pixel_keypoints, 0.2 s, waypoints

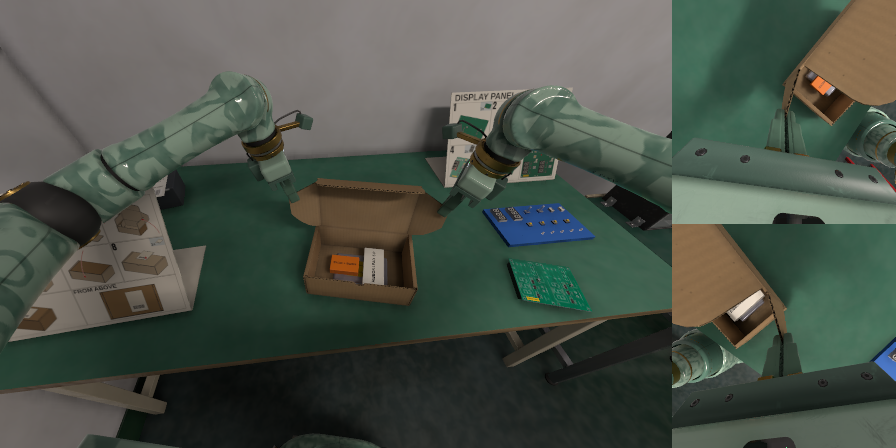R 228 -32 512, -23 56 80, 55 -60 58, 2. L -94 -63 538, 24 59 77, 34 69 -63, 2. Base. Camera 1350, 0 -68 -73

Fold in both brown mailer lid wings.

R646416483602485488608474492 L434396481460465487456454492 B500500500
